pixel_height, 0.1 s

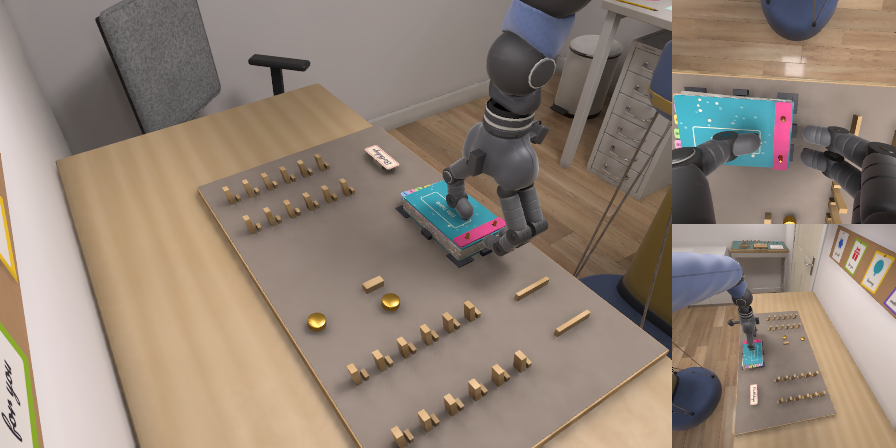R 203 517 557, -1 100 0, 51 0 -86, 47, tips 0 -39 160, 15 31 160, -15 31 161. Base. Camera 571, -2 67 75, 100 3 0

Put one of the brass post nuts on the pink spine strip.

R485216079500500500496t500506499i500501500m500500500 B500500500
